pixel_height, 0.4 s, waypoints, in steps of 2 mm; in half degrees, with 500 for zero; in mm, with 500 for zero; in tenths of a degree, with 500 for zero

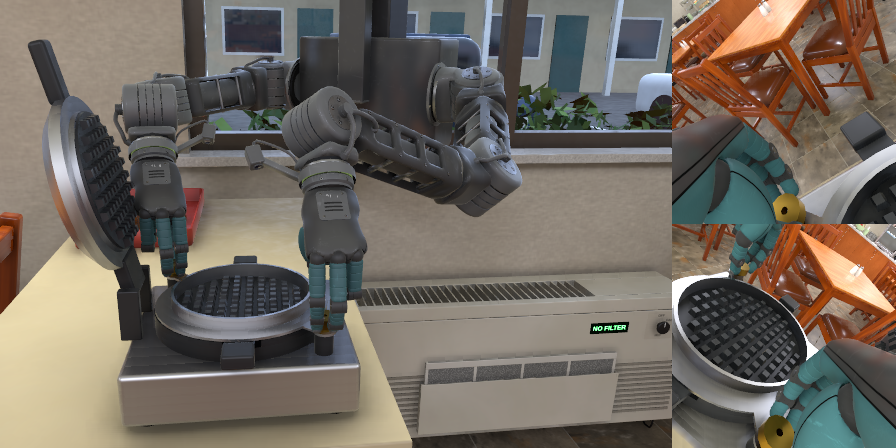R -217 295 770, 0 100 -1, 30 0 -96, 24, tips 14 26 124, 24 66 125, 7 64 125, -10 40 65. L -10 294 615, 0 100 0, -19 0 98, 22, tips 16 -28 125, 24 -64 125, 6 -66 125, -10 -40 63. Base. Camera 1261, 1 29 96, 100 -2 0

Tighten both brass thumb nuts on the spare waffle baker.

R173262483500582500483t502521494i498488496m499490496r500500496 L322313484500582500485t500478493i499509497m500511496r500499496 B500500500
